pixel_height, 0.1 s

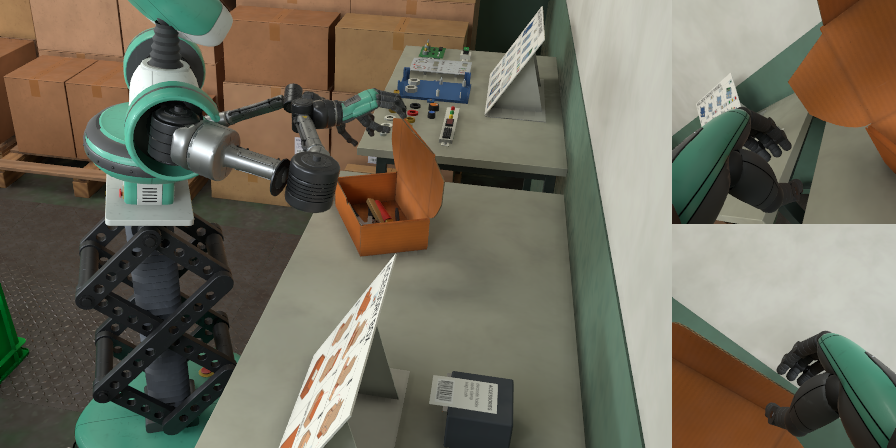R 144 684 1711, 78 60 19, 58 -80 13, 36, tips 15 22 124, 21 73 125, 4 73 125, -12 73 122, -27 75 109. L 86 847 1989, 51 86 3, -84 51 -20, 36, tips 15 -21 124, 21 -72 125, 4 -72 126, -12 -73 122, -28 -75 109. Base. Camera 993, 1 49 87, 100 -2 0

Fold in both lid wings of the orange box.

R396140273499499512501t500500500i500500500l500500500 L366136146500501495501t500500500i500500500m500500500r500500500l500500500 B500500500
